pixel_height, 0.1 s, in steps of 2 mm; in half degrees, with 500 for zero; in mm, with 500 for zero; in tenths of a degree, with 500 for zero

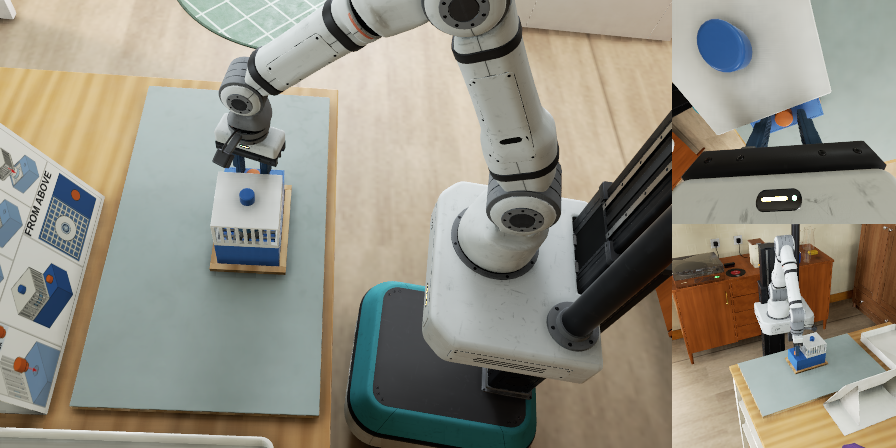R -87 904 659, 0 100 0, -95 0 32, 37. Base. Camera 1816, 6 85 52, 100 -7 0

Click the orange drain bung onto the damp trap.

R252163469500500500514 B500500500
